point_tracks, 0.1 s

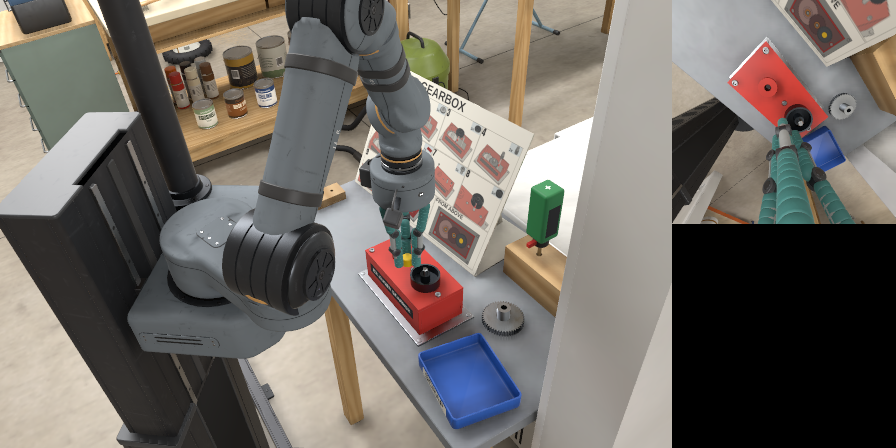R 125 57 1038, 12 76 63, 88 -38 29, 19. Base. Camera 1722, -11 -76 -64
0: (403.1, 201.9, 0.962)
1: (396.9, 259.9, 1.033)
2: (415.4, 251.2, 1.044)
base: (0.000, 0.000, 0.000)

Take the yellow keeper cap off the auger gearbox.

0: (376.5, 209.3, 0.990)
1: (376.5, 263.2, 1.063)
2: (386.1, 258.7, 1.070)
